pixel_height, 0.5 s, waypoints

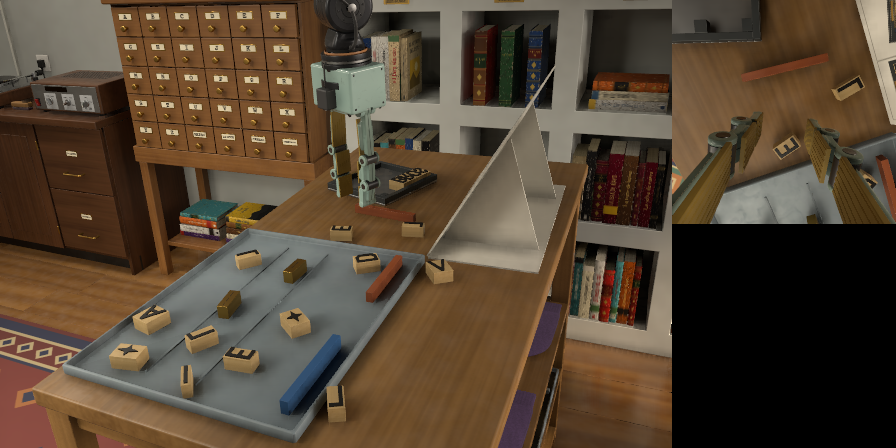R 11 445 1163, 2 100 2, 60 0 -80, 58. Camera 533, -2 41 91, 100 6 0

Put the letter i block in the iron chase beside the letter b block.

R315217092498514503500
